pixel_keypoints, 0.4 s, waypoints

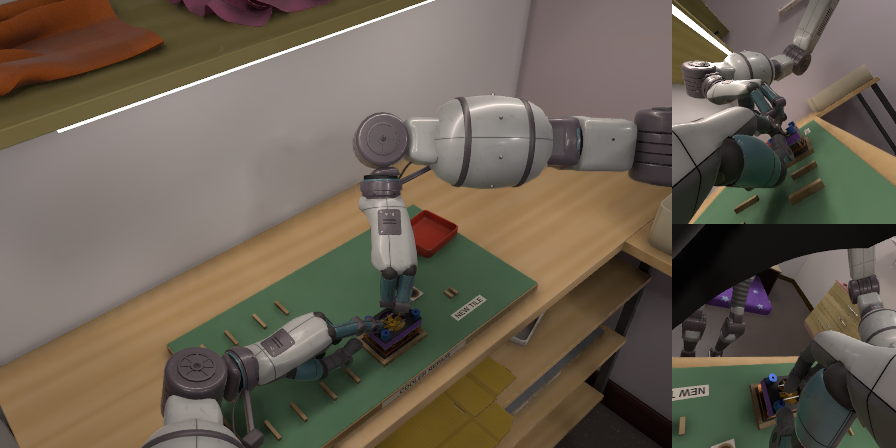R 96 118 992, 4 78 63, 0 63 -78, 10, tips 24 37 133, 26 80 135, 9 54 92. L 6 213 968, 50 36 79, -59 81 1, 0, tips 44 -96 117, 40 -136 150, 7 -50 80. Base. Camera 799, -3 -78 -63

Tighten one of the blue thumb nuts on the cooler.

R559531510556606507558622511t500500500i499500500m500500500 L465679508500715507507699508t500500500i498522506m500500500 B500500500
